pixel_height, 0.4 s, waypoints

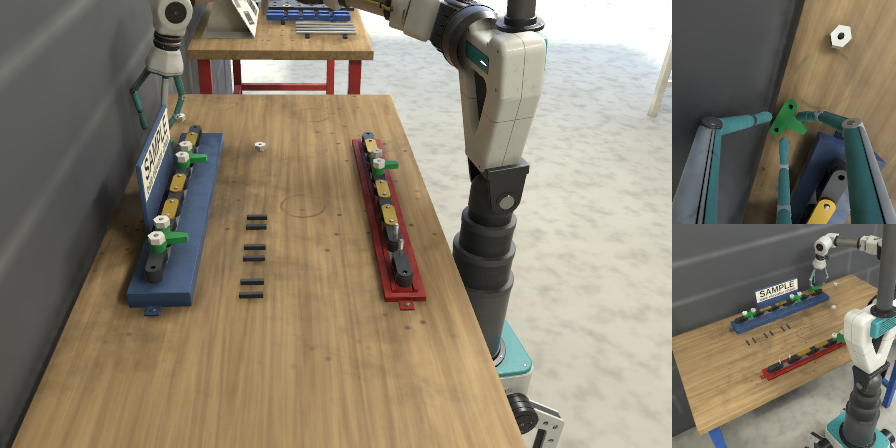R -414 626 1408, -22 97 -2, 96 22 -17, 44, tips 0 -28 200, 24 14 199, -25 14 199. Base. Camera 666, 1 53 85, 100 -3 0

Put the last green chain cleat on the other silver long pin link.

R157139011501499498502t500498500i500500500m500500500 B500500500
